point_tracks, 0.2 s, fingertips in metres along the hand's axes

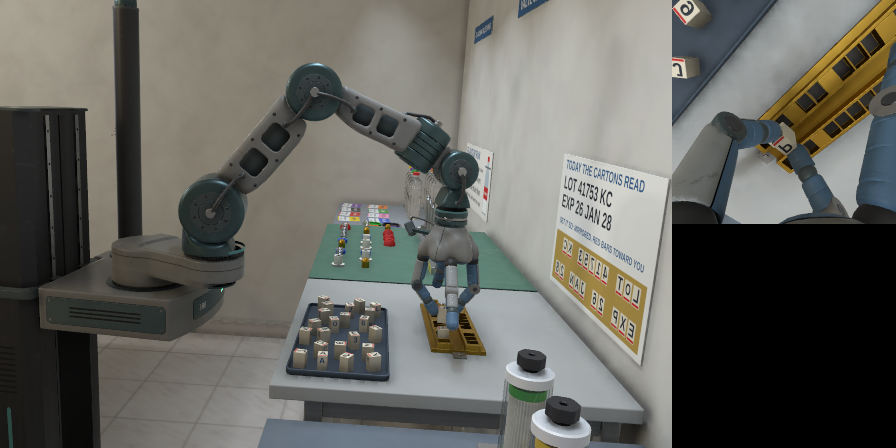R 203 157 1149, -5 98 20, 100 6 -5, 17, tips 0 -17 157, 120 0 142, 0 18 158, -120 0 142. Base. Camera 437, 5 -98 -19
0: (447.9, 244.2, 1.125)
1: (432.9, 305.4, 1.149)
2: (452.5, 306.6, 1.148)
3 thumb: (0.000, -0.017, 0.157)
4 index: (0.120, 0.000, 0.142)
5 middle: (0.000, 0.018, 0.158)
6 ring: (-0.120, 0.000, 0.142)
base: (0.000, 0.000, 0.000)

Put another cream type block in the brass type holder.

0: (447.8, 246.4, 1.125)
1: (436.8, 307.8, 1.149)
2: (448.6, 308.6, 1.148)
3 thumb: (0.000, -0.015, 0.157)
5 middle: (0.000, 0.014, 0.156)
